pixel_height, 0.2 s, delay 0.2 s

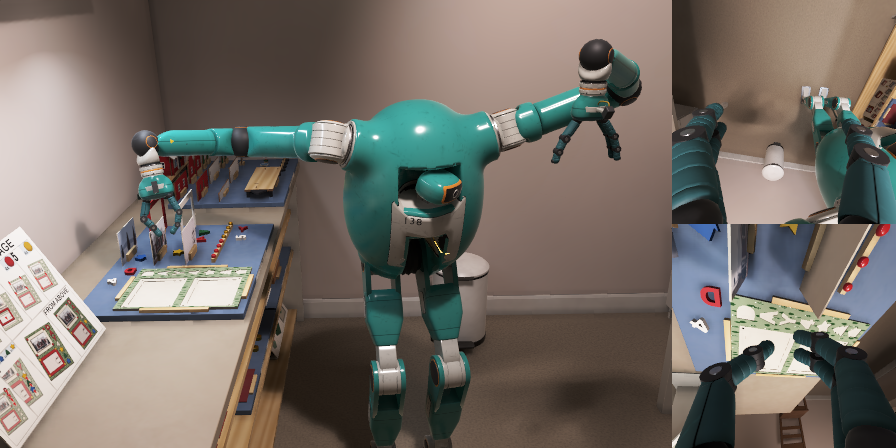R -480 607 1595, 17 95 -26, 95 -9 29, 20, tips 0 -19 146, 12 18 147, -12 18 147. L 587 410 1490, 0 100 0, -99 0 -13, 126, tips 0 75 145, 12 -74 147, -12 -74 147. Base. Camera 745, -1 35 93, 100 3 0

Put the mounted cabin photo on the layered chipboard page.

R157213155524526511501t500501500i500500500m500500500 L585154335 B500500500
